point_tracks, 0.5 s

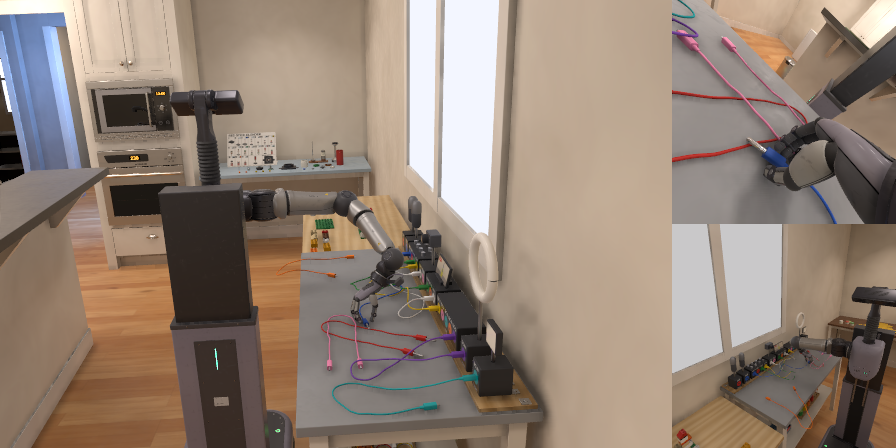R 92 293 1651, 6 99 11, -99 8 -13, 21, tips 12 22 105, 18 56 105, 4 56 106, -10 57 102. Base. Camera 1582, -4 -96 -29
0: (362.7, 279.8, 1.638)
1: (371.6, 317.3, 1.653)
2: (358.4, 318.7, 1.648)
3: (0.012, 0.022, 0.105)
4: (0.018, 0.056, 0.105)
5: (0.004, 0.056, 0.106)
6: (-0.010, 0.057, 0.102)
base: (0.000, 0.000, 0.000)

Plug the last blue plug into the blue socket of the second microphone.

0: (362.0, 280.8, 1.639)
1: (371.0, 318.3, 1.655)
2: (357.7, 319.7, 1.649)
3: (0.012, 0.022, 0.104)
5: (0.003, 0.055, 0.105)
